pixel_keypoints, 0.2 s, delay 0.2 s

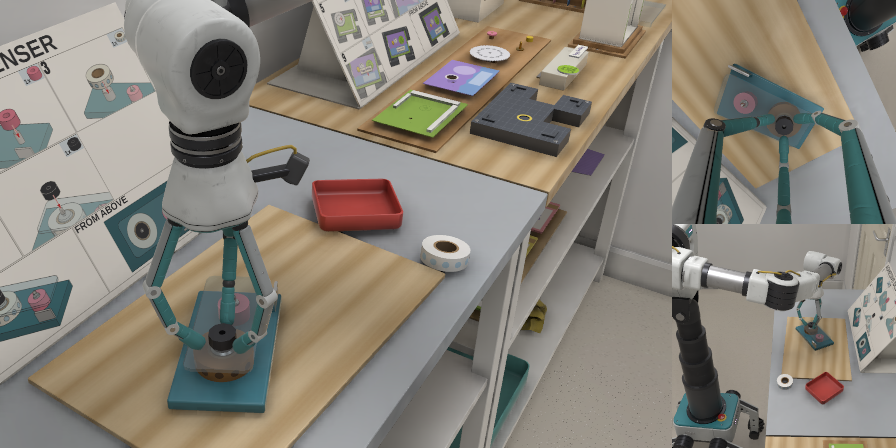R -113 107 787, -2 83 56, -10 55 -83, 33, tips 0 -22 200, 20 12 200, -20 11 199. Camera 592, 2 -83 -56

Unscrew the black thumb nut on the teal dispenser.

R378511500398638495372681505t500501500i500500500m500500500
